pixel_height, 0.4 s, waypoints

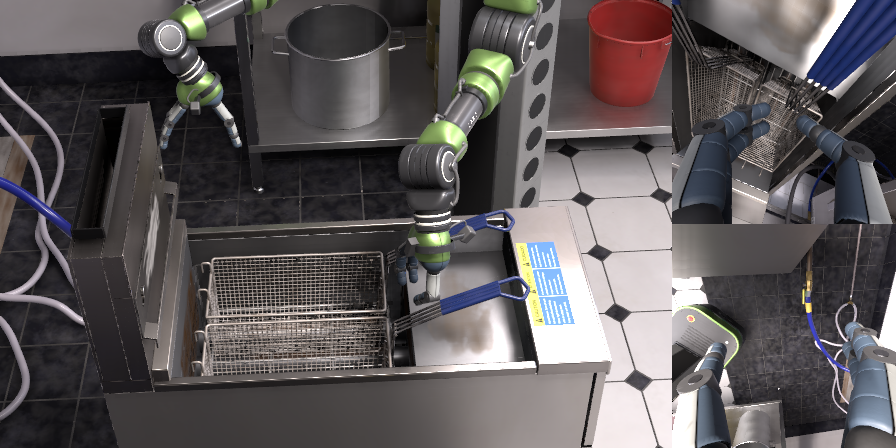R -326 1342 1784, -10 99 -12, -99 -11 -7, 126, tips 0 -75 146, 12 74 147, -12 74 147. L 83 1324 1327, -21 97 11, 36 18 -92, 28, tips 0 22 144, 12 -23 146, -12 -23 146. Camera 1692, -2 66 75, 100 4 0

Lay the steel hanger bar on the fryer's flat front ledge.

R199139351500500500500 L387270386535424502495t500498500i500503500m500503500
